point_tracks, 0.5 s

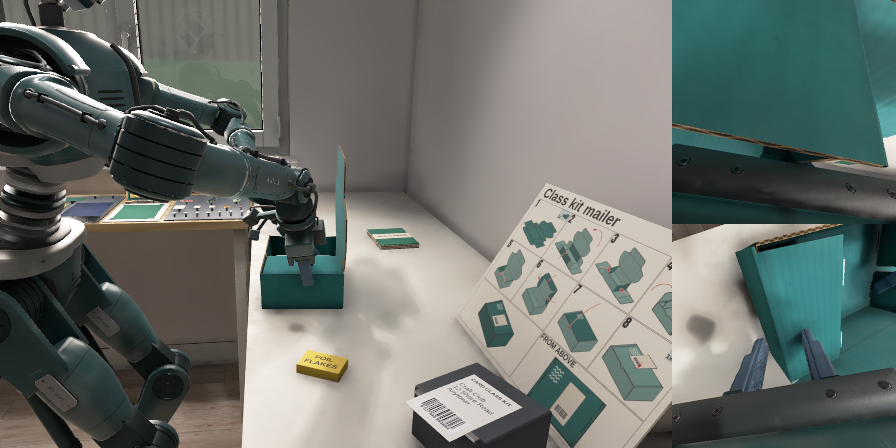R -55 89 947, 10 74 67, -5 -66 75, 40. L -51 72 1194, 60 75 27, -9 -28 96, 2. Base. Camera 441, 2 -96 -29
0: (297.2, 223.2, 0.867)
1: (306.7, 280.7, 0.925)
2: (306.3, 258.1, 0.969)
10: (283.2, 215.3, 1.161)
11: (313.9, 251.2, 1.205)
12: (314.3, 254.3, 1.184)
base: (0.000, 0.000, 0.000)

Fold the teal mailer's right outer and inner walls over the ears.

0: (284.6, 230.2, 0.910)
1: (310.0, 287.7, 0.938)
2: (309.4, 273.6, 0.985)
10: (283.0, 217.2, 1.163)
11: (313.6, 253.3, 1.204)
12: (314.0, 256.0, 1.185)
